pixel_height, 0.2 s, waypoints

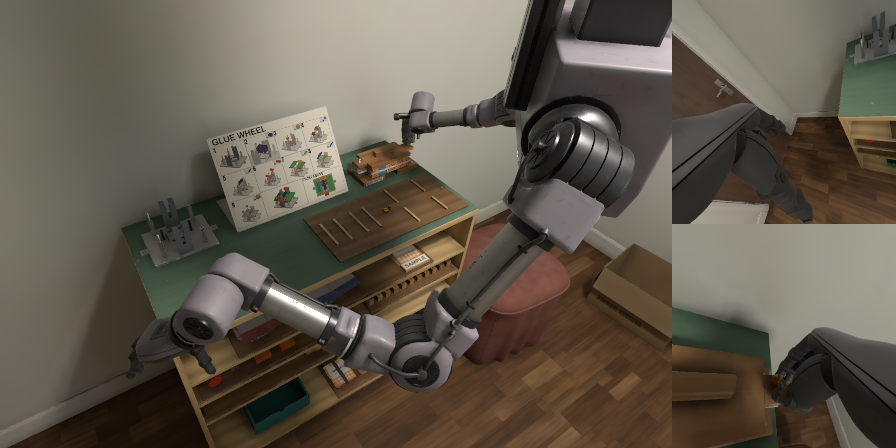R 269 861 1477, 0 100 0, -4 0 100, 9, tips 14 32 125, 21 56 125, 5 57 126, -11 51 122, -29 52 109. L -271 697 438, 0 100 0, 96 0 -26, 96, tips 15 12 123, 26 -105 124, 5 -106 125, -16 -106 122, -40 -102 103. Base. Camera 954, 0 65 76, 100 -1 0

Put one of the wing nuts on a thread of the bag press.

R405140094500500500499t500499500i500501500m500501500r500501500l500500500 L178360257 B500500500
